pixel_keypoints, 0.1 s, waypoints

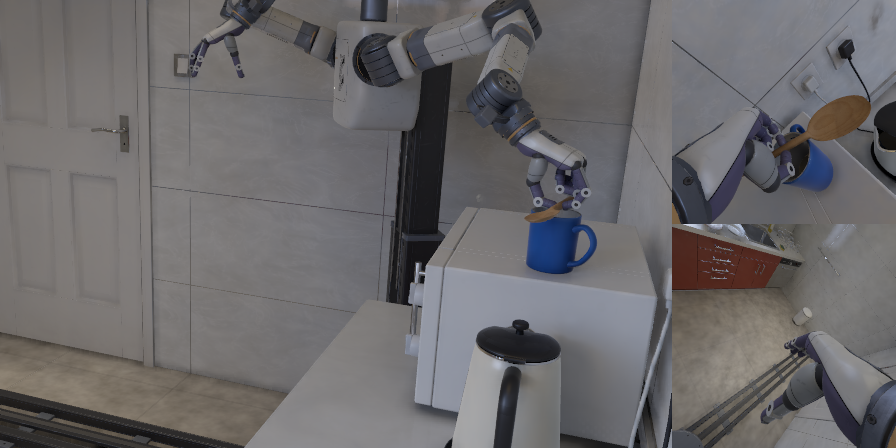R -302 -386 1847, -5 96 26, -98 1 -21, 96, tips 15 -12 123, 21 106 124, 4 106 125, -13 107 122, -28 104 102. L 367 -19 1177, 11 98 17, -85 1 52, 2, tips 18 -33 107, 19 -55 108, 6 -45 64, -10 -42 58, -22 -41 52. Base. Camera 636, 5 -96 -26

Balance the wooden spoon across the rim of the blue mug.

R382201500 L719374501718484500728484502t500497499i501504497m500500500r500500500l501501500 B500500500
